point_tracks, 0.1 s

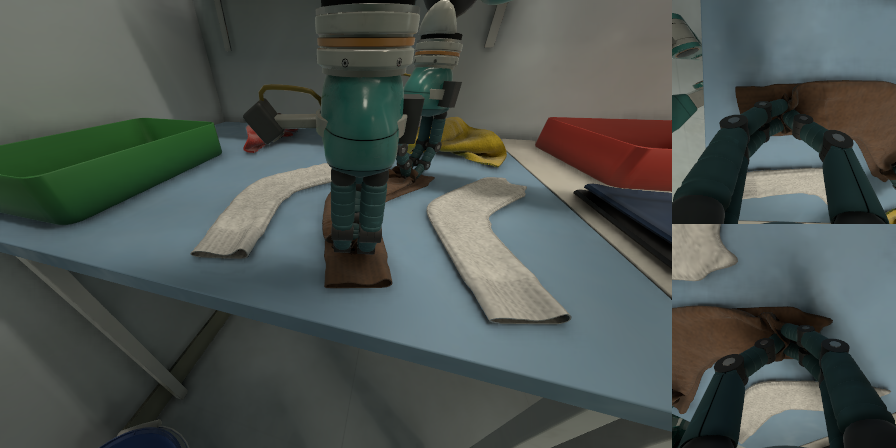R 131 -100 400, -5 83 55, 83 -27 48, 0, tips 0 -7 146, 12 5 148, -12 6 147. L 19 12 241, 1 77 64, 4 -64 77, 0, tips 0 7 147, 12 -4 148, -12 -6 147. Base. Head -20 35. Camera 176, 0 -81 -58
0: (427.3, 88.8, 0.333)
1: (404.8, 167.9, 0.395)
2: (412.4, 166.2, 0.404)
3: (0.000, -0.007, 0.146)
4: (0.012, 0.005, 0.148)
5: (-0.012, 0.006, 0.147)
10: (359.8, 113.8, 0.164)
11: (352.4, 228.4, 0.248)
12: (352.6, 241.1, 0.233)
13: (0.000, 0.007, 0.147)
14: (0.012, -0.004, 0.148)
15: (-0.012, -0.006, 0.147)
base: (0.000, 0.000, 0.000)
head: (-0.349, 0.619)

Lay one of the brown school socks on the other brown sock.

0: (427.7, 88.8, 0.333)
1: (405.1, 167.9, 0.395)
2: (412.6, 166.2, 0.404)
3: (0.000, 0.009, 0.138)
4: (0.012, -0.009, 0.141)
5: (-0.012, -0.005, 0.141)
10: (359.6, 113.7, 0.163)
11: (352.3, 228.5, 0.248)
12: (352.6, 241.2, 0.232)
13: (0.000, -0.009, 0.138)
14: (0.012, 0.009, 0.141)
15: (-0.012, 0.006, 0.141)
